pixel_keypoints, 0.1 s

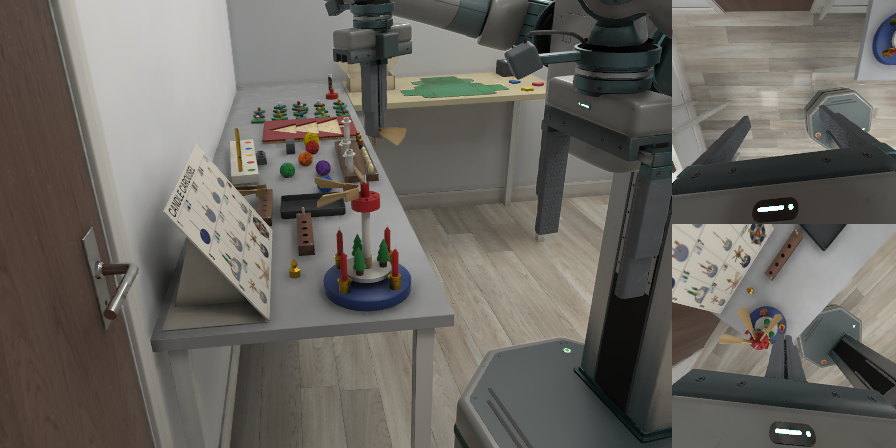R 67 -164 976, 5 90 42, 81 -29 52, 2. L 255 27 583, 4 91 42, -22 -40 89, 128. Base. Camera 541, -4 -91 -42

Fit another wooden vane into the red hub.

R544261471542373472549369472 L764368500706494500795591500 B500500500
